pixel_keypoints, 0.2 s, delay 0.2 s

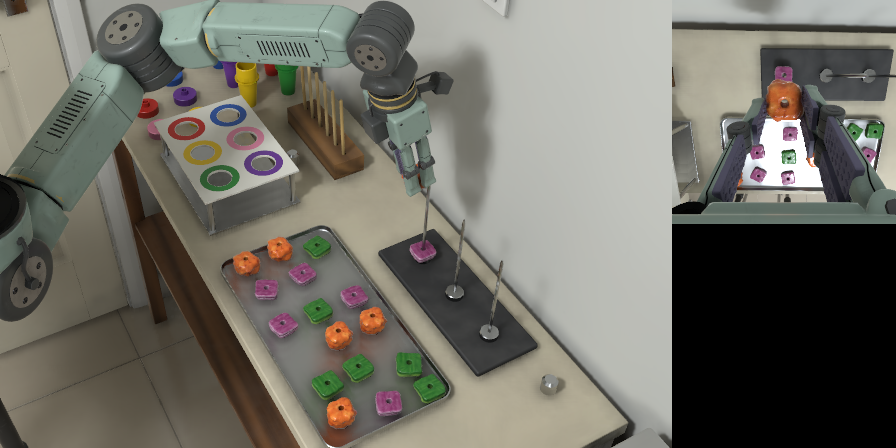R 108 -77 1268, 22 61 76, 48 61 -63, 34. Base. Camera 1049, -1 -71 -70

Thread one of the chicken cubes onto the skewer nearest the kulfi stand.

R568327504572400503590429505 B500500500
